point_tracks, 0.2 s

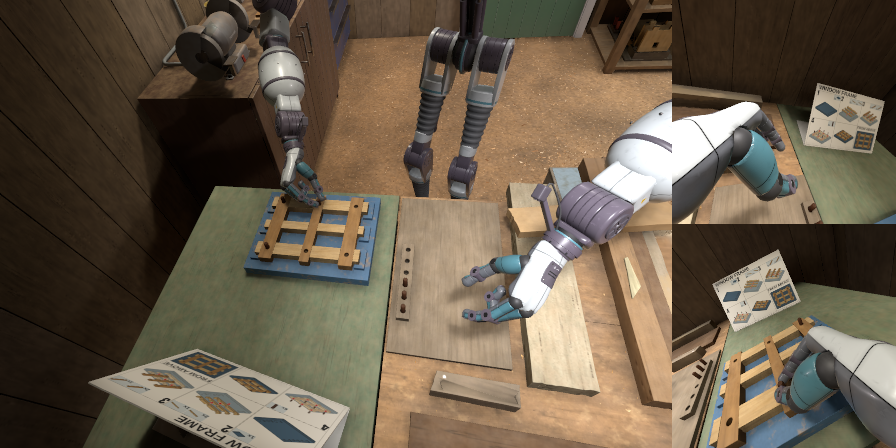R -60 -74 1100, 69 72 10, -67 69 -29, 0, tips 22 44 153, 25 71 155, 9 55 79. L 260 140 698, -63 34 70, 18 -81 56, 28, tips 22 -24 153, 22 -92 155, 9 -55 93. Camera 892, -13 -60 -79
0: (287.4, 169.8, 1.088)
1: (317.6, 196.5, 1.103)
2: (313.1, 200.9, 1.097)
3: (0.022, 0.044, 0.153)
4: (0.025, 0.071, 0.155)
5: (0.009, 0.055, 0.079)
10: (533.5, 281.7, 0.614)
11: (470.2, 284.4, 0.711)
12: (470.8, 307.6, 0.684)
13: (0.022, -0.024, 0.153)
14: (0.022, -0.092, 0.155)
15: (0.009, -0.055, 0.093)

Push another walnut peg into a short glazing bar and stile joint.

0: (287.4, 169.6, 1.087)
1: (317.5, 196.4, 1.103)
2: (313.0, 200.8, 1.097)
4: (0.025, 0.070, 0.155)
10: (533.4, 281.7, 0.613)
11: (470.1, 284.5, 0.711)
12: (470.7, 307.8, 0.684)
